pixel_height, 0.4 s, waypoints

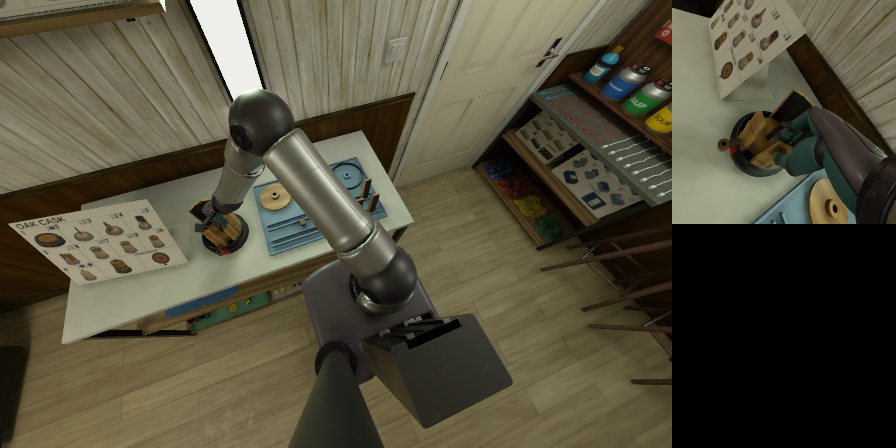R -422 748 362, -5 99 -9, -87 1 49, 7, tips 16 34 124, 24 56 126, 7 57 126, -10 43 56, -22 42 52. Base. Camera 918, 0 90 43, 100 0 0

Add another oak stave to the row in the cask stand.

R221222170500500500517t500491499i500514499m500510499r500499502l500500502
